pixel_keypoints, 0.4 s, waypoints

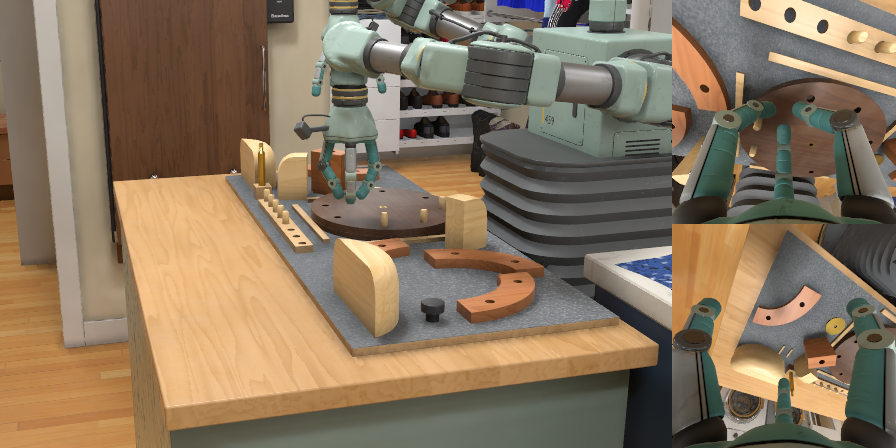R 17 -292 1997, 1 96 28, 27 27 -93, 142, tips 0 -82 147, 71 41 147, -71 41 147. L 24 -53 1592, 1 96 28, -87 -13 47, 24, tips 0 20 147, 17 -10 147, -17 -10 147. Base. Camera 479, 0 -96 -28

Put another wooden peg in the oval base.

R507207500 L450353521440453521464458520t500500500i500500500 B500500500
